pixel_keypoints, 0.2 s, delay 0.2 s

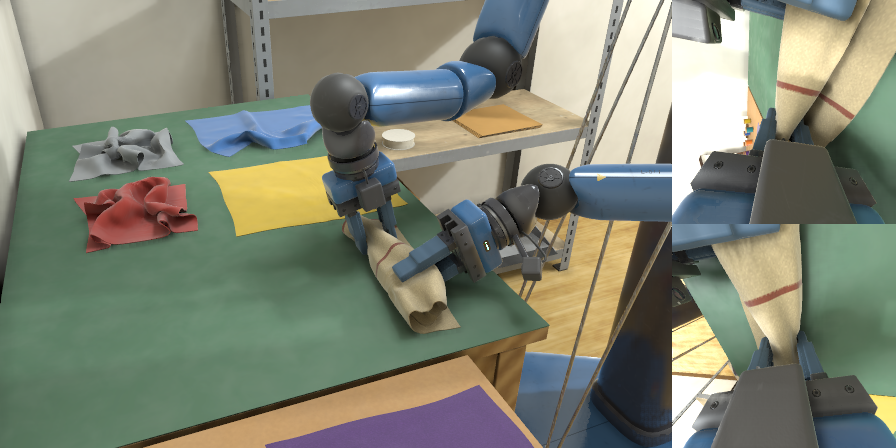R 59 20 931, 25 79 55, -91 39 -15, 36. L 96 73 826, -85 52 -5, 40 71 58, 23. Base. Camera 1312, -2 -86 -50

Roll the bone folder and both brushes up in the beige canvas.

R520419501553510500523529501 L647510500575594498566566502 B500500500
